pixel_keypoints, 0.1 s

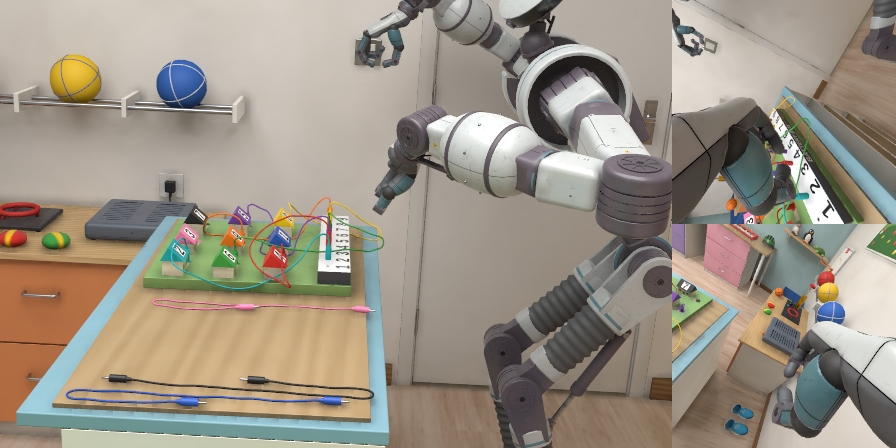R 123 -451 2544, -5 96 28, -99 -7 7, 8, tips 24 39 134, 26 79 135, 9 55 93. L 88 -29 1899, -54 78 31, -16 27 -95, 8, tips 24 -38 133, 26 -78 135, 8 -54 92. Base. Camera 688, 5 -96 -28

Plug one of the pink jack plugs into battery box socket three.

R541204501545268501533267501t500499499i500500501m500499500 L568413501536483499538477502t500500500i500500500m500500500 B490499500
